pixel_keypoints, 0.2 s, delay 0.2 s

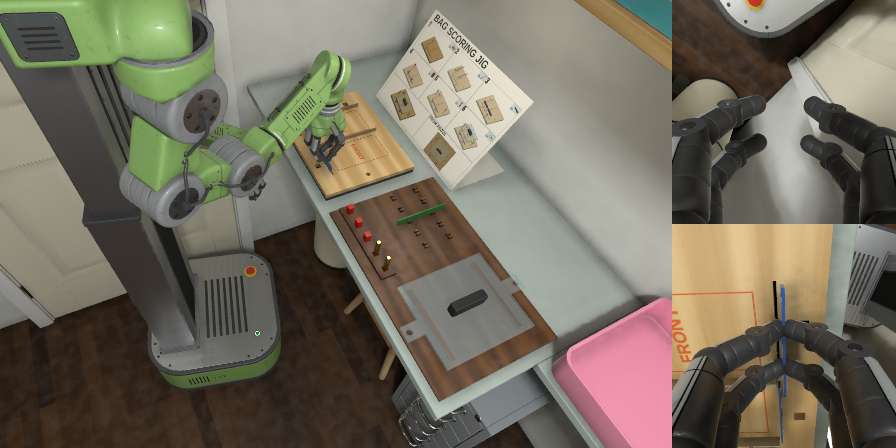R -33 -187 1209, -8 58 81, -90 31 -32, 0, tips 19 -6 146, 18 6 147, -18 6 146, -18 -6 146. L -299 -114 1549, -13 47 88, -92 -39 7, 29, tips 18 23 147, 18 -22 147, -18 -22 147, -18 23 147. Base. Camera 1817, 8 -58 -81

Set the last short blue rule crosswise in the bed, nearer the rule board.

R490343501490393501483396501t500523486i500467478m500469480r500530481 L410419500t500500500i500500500m500500500r500500500
